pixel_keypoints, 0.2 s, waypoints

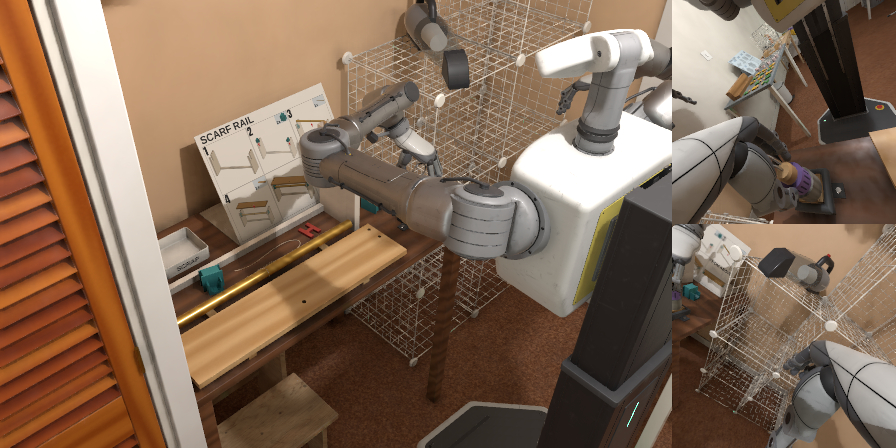R 644 -279 1711, 1 78 63, -63 -48 61, 104, tips 9 -10 133, 25 112 135, 7 113 135, -11 113 131. L 209 -104 1691, 1 77 64, -94 -22 27, 37, tips 14 -24 134, 25 -77 135, 6 -78 135, -11 -78 131. Base. Camera 1107, -1 -78 -63

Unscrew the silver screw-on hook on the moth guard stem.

R754278500763354500723327500 L583380501571434502588444498t500500500i500500500r500500500 B500500500
